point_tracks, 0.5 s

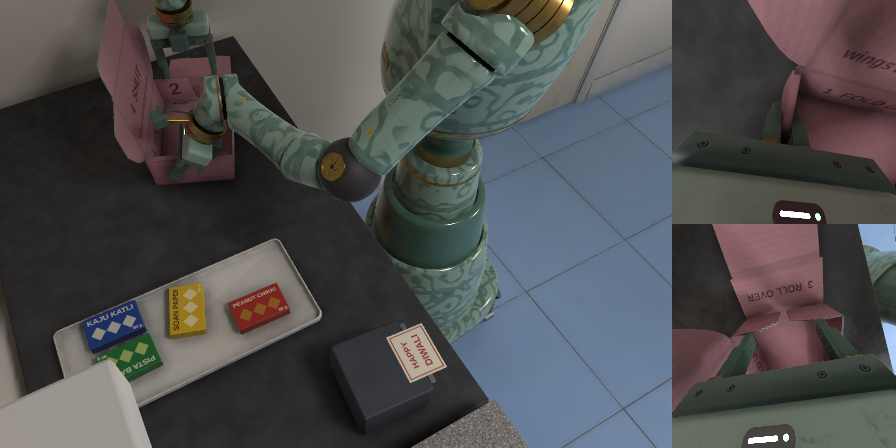R -300 -317 1203, 1 59 81, 99 -11 7, 85. L -309 -101 1119, -57 53 63, -12 -81 57, 9. Base. Camera 880, 0 -59 -81
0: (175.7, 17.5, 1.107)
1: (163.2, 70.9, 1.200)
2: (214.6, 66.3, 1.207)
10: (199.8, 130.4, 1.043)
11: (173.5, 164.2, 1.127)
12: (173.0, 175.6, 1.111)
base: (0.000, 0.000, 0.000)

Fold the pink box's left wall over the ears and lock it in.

0: (177.8, 24.3, 1.124)
1: (165.3, 76.4, 1.218)
2: (216.9, 71.8, 1.224)
10: (201.1, 132.6, 1.046)
11: (173.7, 166.0, 1.128)
12: (173.2, 176.7, 1.113)
